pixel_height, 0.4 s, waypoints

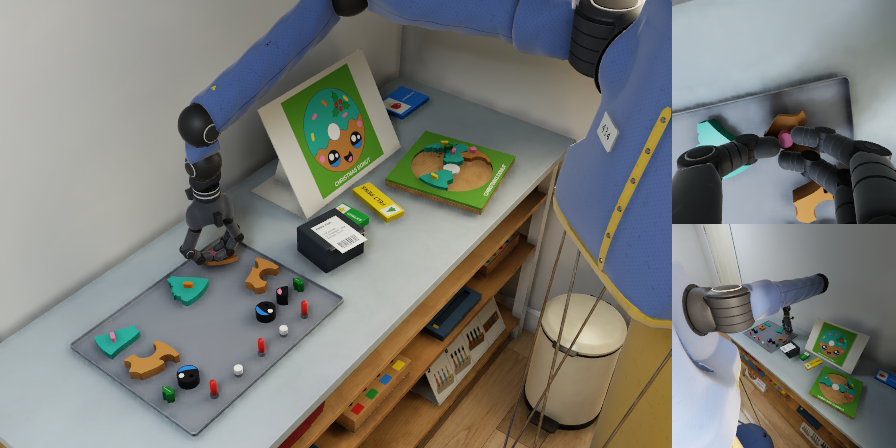R -269 1241 1416, 0 100 -1, 80 0 59, 4, tips 0 -16 158, 15 17 161, -15 4 157. Camera 1276, 1 63 78, 100 -1 0

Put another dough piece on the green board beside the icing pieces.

R213246064500500500496t500506497i500491496m500500500
